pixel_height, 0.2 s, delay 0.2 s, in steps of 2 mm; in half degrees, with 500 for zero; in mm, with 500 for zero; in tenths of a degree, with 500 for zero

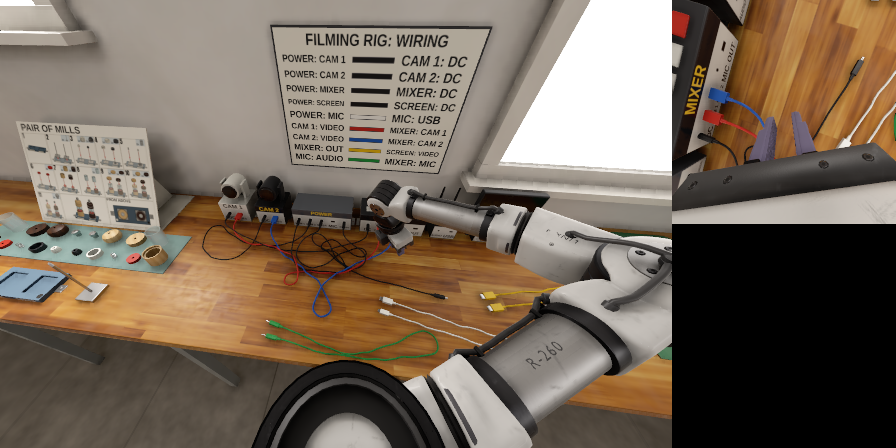R 182 516 427, 32 94 14, 41 0 -91, 23. Base. Camera 1460, 0 70 72, 100 0 0

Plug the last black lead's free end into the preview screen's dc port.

R431267472499563499500 B500500500
